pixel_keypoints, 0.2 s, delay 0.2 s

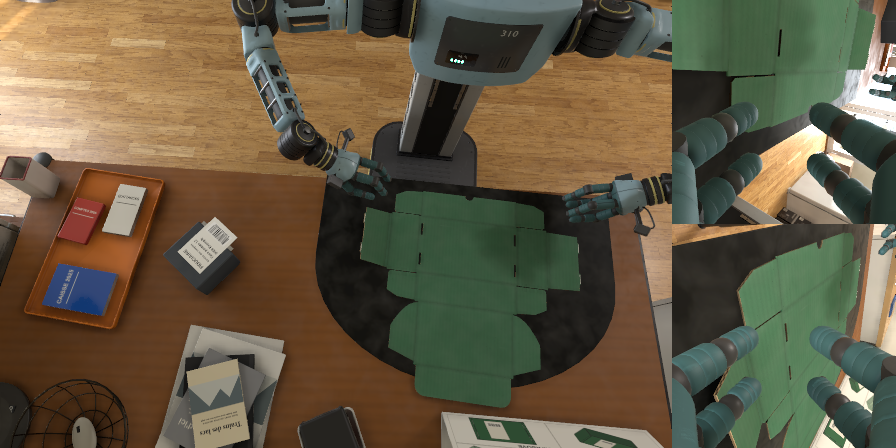R 97 -87 980, 81 41 42, 51 -15 -85, 30, tips 19 -23 131, 19 23 131, -19 23 131, -19 -23 131. L 540 -36 955, -82 22 52, -57 -27 -78, 30, tips 19 23 131, 19 -23 131, -19 -22 131, -19 23 131. Base. Camera 980, -2 -34 -94

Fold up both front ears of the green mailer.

R513412538545449540560441536t500500500i500500500m500500500r500500500 L772454544711466540715477544t500500500i500500500m500500500r500500500 B500500500
